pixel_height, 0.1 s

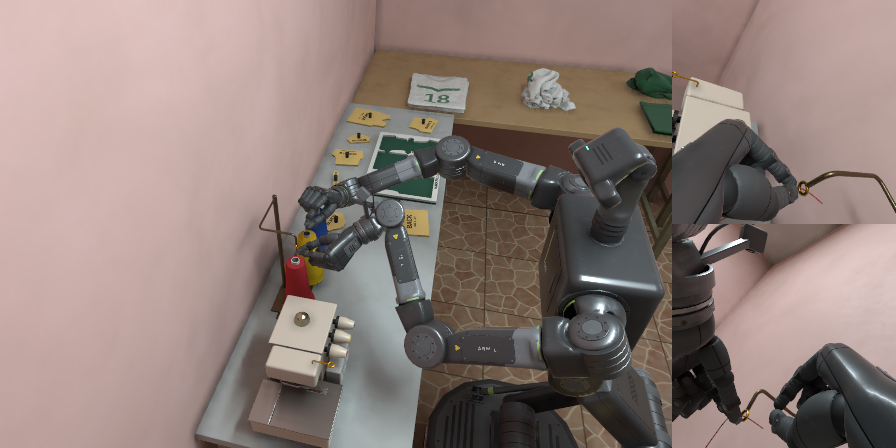R -73 799 890, -53 26 -80, -15 -97 -22, 0, tips 16 39 122, 17 54 123, 6 43 73, -10 40 65, -21 39 59. L -82 822 819, -89 35 29, 24 -18 95, 0, tips 14 -42 124, 17 -51 125, 6 -45 63, -10 -43 56, -22 -42 51. Base. Camera 1127, 0 67 74, 100 1 0

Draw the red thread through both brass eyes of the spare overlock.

R307223328500500500505t500494502i498508502m500500502r500500501l500500501 L302250305t501490497i501509496m500500500r500500500l501501500 B500500500
